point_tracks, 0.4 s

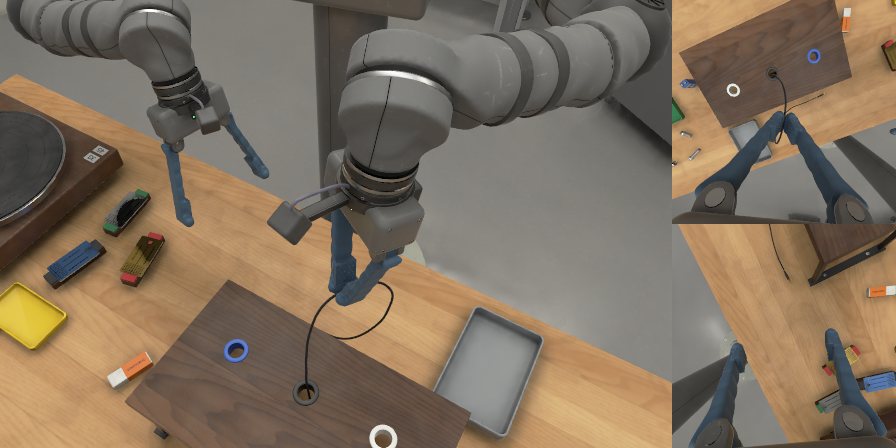R -170 -47 821, 21 76 61, -73 54 -42, 124. L 13 69 590, -14 67 73, -47 -69 55, 1. Camera 758, 0 -62 -79
0: (193.5, 122.3, 0.747)
1: (260.2, 168.4, 0.851)
2: (182.3, 217.1, 0.790)
10: (366.5, 210.9, 0.503)
11: (342.1, 279.0, 0.596)
12: (351.3, 293.6, 0.585)

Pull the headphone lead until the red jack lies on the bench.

0: (193.2, 122.4, 0.748)
1: (260.1, 168.4, 0.851)
2: (182.2, 217.2, 0.790)
10: (333.4, 289.2, 0.520)
11: (329.4, 336.9, 0.620)
12: (337.6, 351.4, 0.609)
